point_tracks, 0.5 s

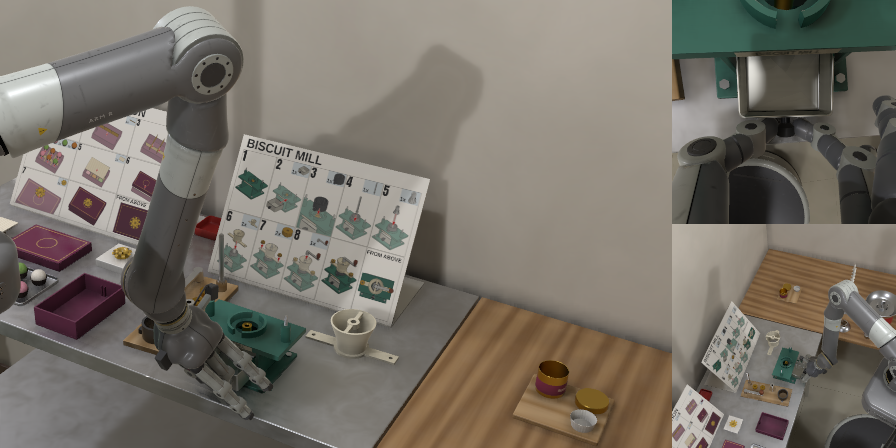R -221 269 1701, 22 65 73, 84 25 -48, 13, tips 0 -18 174, 30 98 175, 0 18 178, -30 99 175. Base. Camera 1084, 6 -88 -47
0: (185.8, 338.2, 1.614)
1: (201.5, 373.7, 1.709)
2: (216.1, 379.9, 1.693)
3: (0.000, -0.018, 0.174)
4: (0.030, 0.098, 0.175)
5: (0.000, 0.018, 0.178)
6: (-0.030, 0.099, 0.175)
base: (0.000, 0.000, 0.000)

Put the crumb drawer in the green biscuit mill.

0: (192.9, 328.6, 1.616)
1: (204.0, 373.9, 1.698)
2: (213.2, 377.4, 1.689)
3: (0.000, 0.000, 0.167)
5: (0.000, -0.015, 0.162)
6: (-0.030, 0.098, 0.175)
